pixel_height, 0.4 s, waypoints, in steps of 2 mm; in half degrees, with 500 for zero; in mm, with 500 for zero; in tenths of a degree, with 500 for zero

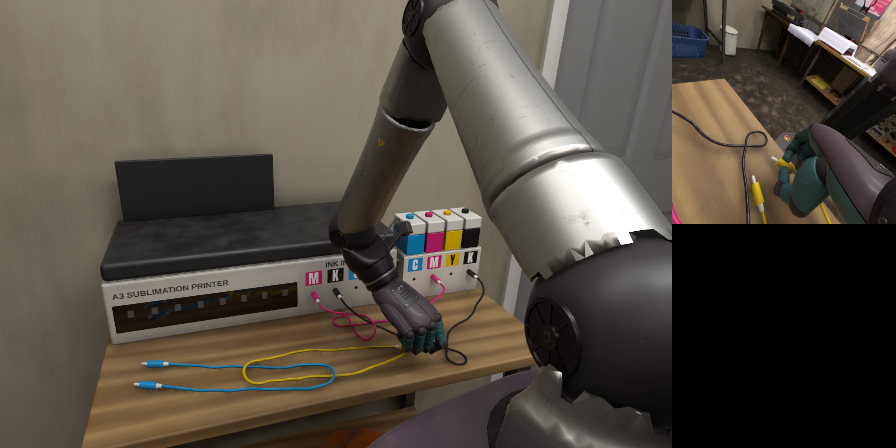R 150 466 644, 15 98 14, 70 0 -71, 0, tips 17 36 105, 19 56 107, 7 44 63, -10 41 57, -22 41 51. Base. Camera 1296, 1 35 94, 100 -2 0

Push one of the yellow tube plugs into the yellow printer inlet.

R411320432499464501500t502514492i503486491m500501499r499502498l500500500 B500500500
